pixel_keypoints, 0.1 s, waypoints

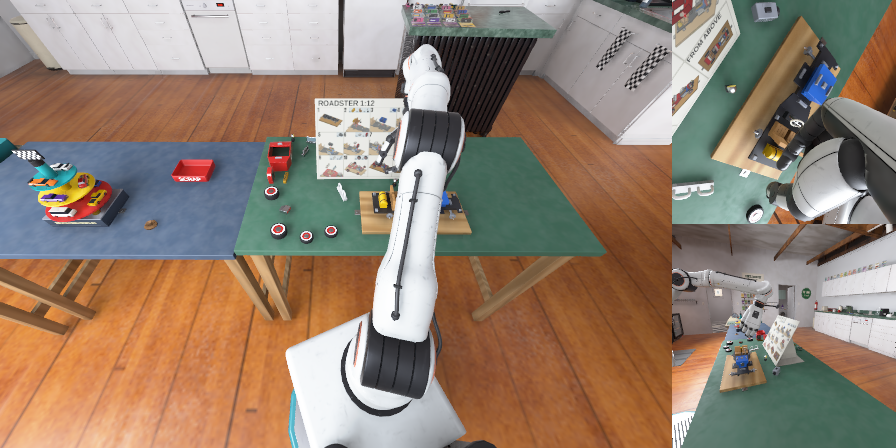R 166 -197 860, -67 63 39, 74 62 26, 8, tips 21 45 177, 22 86 178, 9 62 105, -14 57 93, -30 55 85. Base. Camera 733, 0 -61 -79

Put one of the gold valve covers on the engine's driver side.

R553362550526400503532409526t500500500i500500501m500500499r500500500l500500500
